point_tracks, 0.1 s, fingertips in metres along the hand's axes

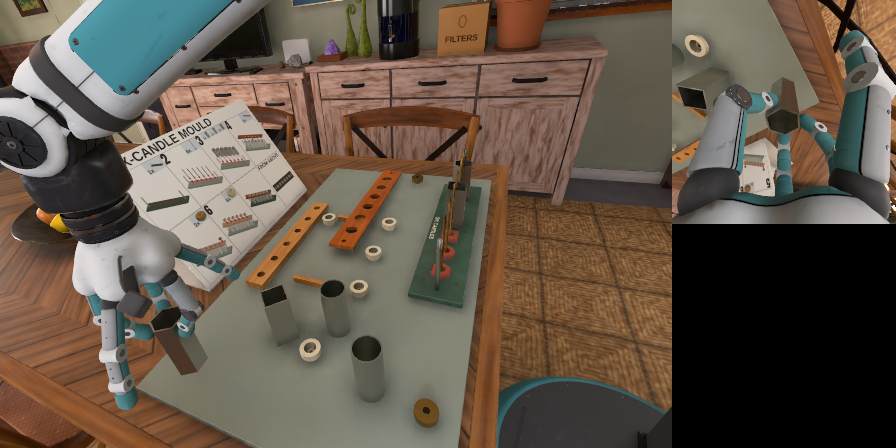R -212 125 419, 12 82 56, -93 -10 34, 37, tips 0 -25 146, 90 -29 145, 16 21 146, -16 22 146, -97 -31 142. Base. Camera 455, -12 -82 -56
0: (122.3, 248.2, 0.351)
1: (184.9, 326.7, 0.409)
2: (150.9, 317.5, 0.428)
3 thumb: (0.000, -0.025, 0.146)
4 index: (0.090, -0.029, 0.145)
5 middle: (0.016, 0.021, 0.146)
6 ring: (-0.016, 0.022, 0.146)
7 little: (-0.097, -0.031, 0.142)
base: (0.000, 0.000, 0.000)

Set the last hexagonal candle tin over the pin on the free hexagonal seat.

0: (98.4, 204.2, 0.323)
1: (164.9, 294.1, 0.383)
2: (138.5, 288.0, 0.397)
3 thumb: (0.000, -0.017, 0.142)
4 index: (0.089, -0.029, 0.145)
5 middle: (0.011, 0.016, 0.143)
6 ring: (-0.010, 0.016, 0.143)
7 little: (-0.094, -0.030, 0.144)
